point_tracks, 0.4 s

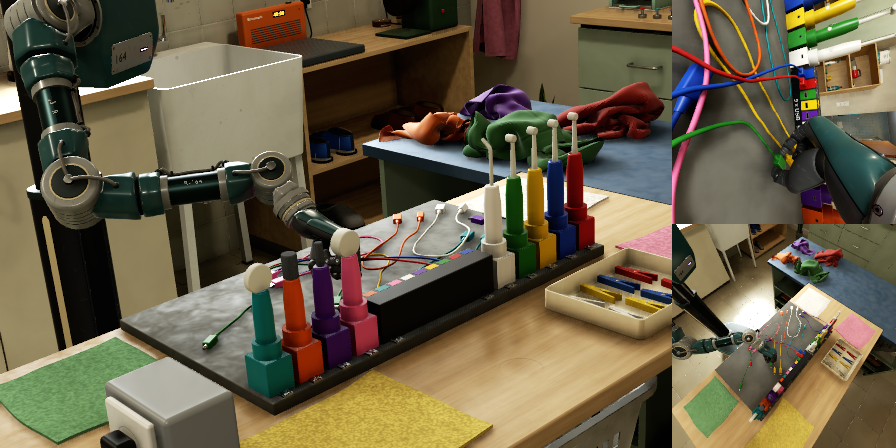R 0 111 1684, 0 97 -25, 98 -5 -21, 9, tips 15 29 124, 15 63 126, 6 43 74, -10 40 66, -21 39 60. Base. Camera 710, -8 -94 -34
0: (335.2, 219.9, 1.714)
1: (326.4, 293.1, 1.687)
2: (344.2, 292.4, 1.681)
3: (0.015, 0.029, 0.124)
4: (0.015, 0.063, 0.126)
5: (0.006, 0.043, 0.074)
6: (-0.010, 0.040, 0.066)
7: (-0.021, 0.039, 0.060)
base: (0.000, 0.000, 0.000)

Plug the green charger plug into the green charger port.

0: (335.3, 219.2, 1.714)
1: (329.4, 292.3, 1.686)
2: (341.7, 291.7, 1.682)
3: (0.016, 0.037, 0.123)
4: (0.016, 0.055, 0.124)
6: (-0.010, 0.040, 0.065)
